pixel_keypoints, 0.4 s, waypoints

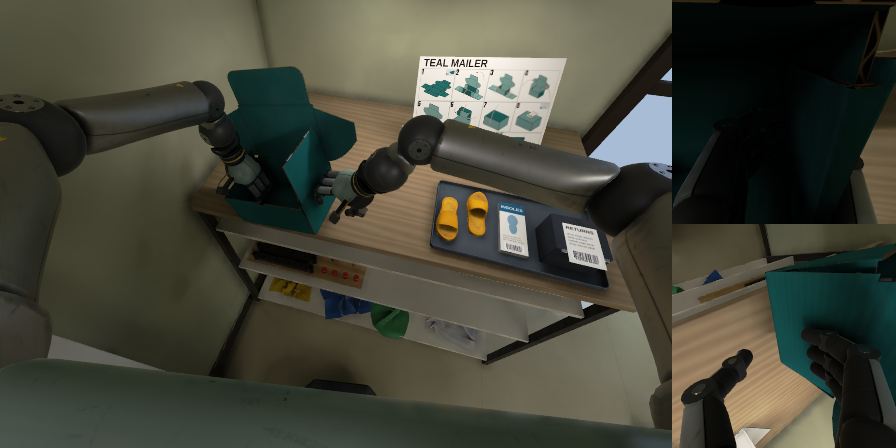R -2 -57 704, -39 16 91, -78 -58 -23, 62, tips 0 -46 145, 23 28 144, 0 34 144, -23 39 146. L -230 -83 828, 16 56 82, -88 -28 37, 5, tips 0 19 144, 23 -6 143, 0 -4 142, -23 -3 142. Base. Head 6 54. Camera 1482, 0 -58 -81

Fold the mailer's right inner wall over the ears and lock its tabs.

R511446519509485519475448515t500499500i500548498m500526503r500512502 L409418507425462503429463506t500474489i500503499m500502499r500500500 B500500500 E499500
